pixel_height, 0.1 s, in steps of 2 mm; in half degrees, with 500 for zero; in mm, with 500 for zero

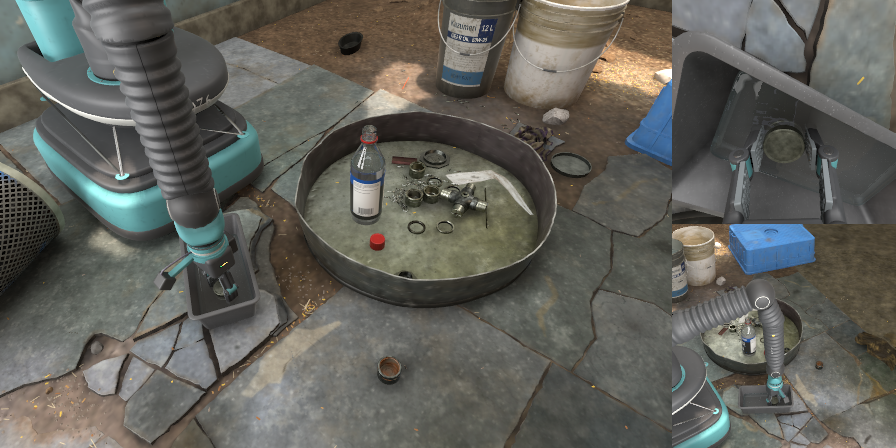R -239 681 486, -1 100 0, -76 -1 65, 41. Camera 725, -2 72 70, 100 2 0

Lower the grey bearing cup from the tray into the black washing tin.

R223289022500499500488
